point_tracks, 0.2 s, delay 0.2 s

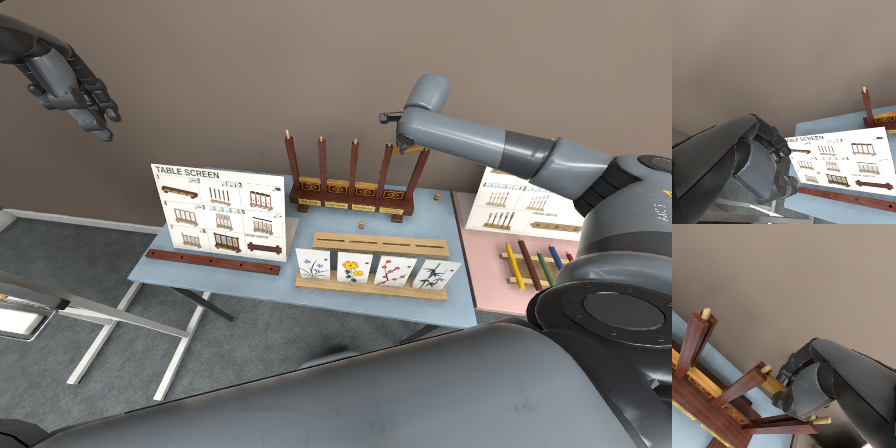R 205 -237 689, 11 58 81, 8 -81 58, 10, tips 18 35 123, 25 62 124, 6 59 123, -14 43 56. L -337 -148 323, 0 57 82, 45 73 -51, 30, tips 17 -24 124, 26 -70 125, 6 -70 125, -13 -40 67. Base. Head -12 55. Camera 723, 0 -57 -82
0: (407.6, 106.8, 0.592)
1: (402.1, 148.8, 0.680)
2: (401.2, 142.9, 0.697)
3: (0.018, 0.035, 0.123)
4: (0.025, 0.062, 0.124)
5: (0.006, 0.059, 0.123)
6: (-0.014, 0.043, 0.056)
10: (-0.5, 6.8, 0.225)
11: (100.1, 129.3, 0.310)
12: (102.9, 111.9, 0.336)
13: (0.017, -0.024, 0.124)
14: (0.026, -0.070, 0.125)
15: (0.006, -0.070, 0.125)
16: (-0.013, -0.040, 0.067)
base: (0.000, 0.000, 0.000)
head: (-0.208, 0.960)

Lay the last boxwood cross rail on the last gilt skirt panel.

0: (409.3, 109.8, 0.596)
1: (401.8, 150.0, 0.689)
2: (401.2, 145.9, 0.700)
3: (0.021, 0.067, 0.109)
4: (0.024, 0.046, 0.118)
5: (0.006, 0.042, 0.115)
6: (-0.013, 0.043, 0.056)
10: (-0.1, 6.9, 0.225)
11: (100.3, 129.4, 0.310)
12: (103.1, 111.8, 0.336)
13: (0.017, -0.023, 0.124)
